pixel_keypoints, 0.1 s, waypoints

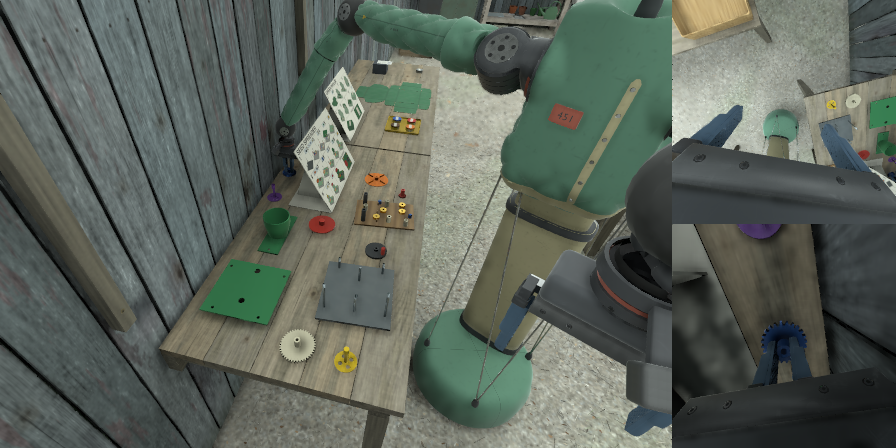R -215 -252 1644, -1 75 66, -96 -19 20, 17. L 223 145 345, -1 75 66, -74 -45 50, 110. Base. Camera 944, 2 -75 -66

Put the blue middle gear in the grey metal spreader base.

R451370478454407480451406478 L799607499664662499808796499 B500500500
